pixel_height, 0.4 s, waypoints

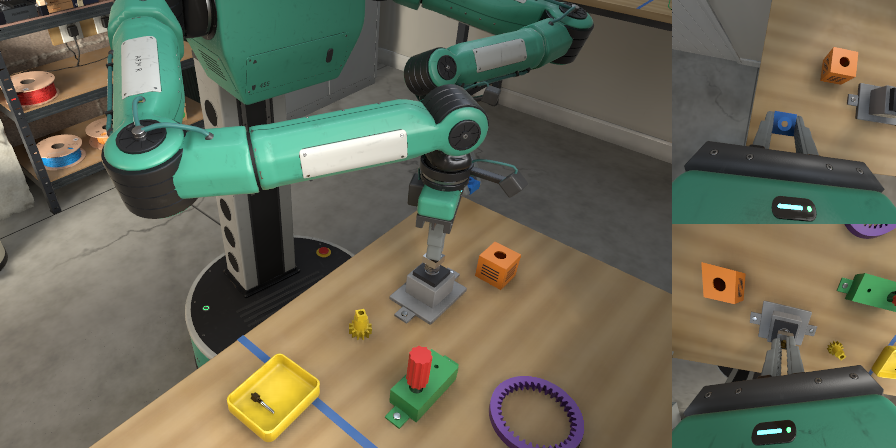R 147 531 618, 1 100 -1, -34 -1 -94, 9. L 238 553 819, 37 86 -34, -69 0 -73, 29. Base. Camera 630, 0 62 79, 100 0 0

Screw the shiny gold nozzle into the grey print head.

R434247099501601500497 L467183077500500500491 B500500500
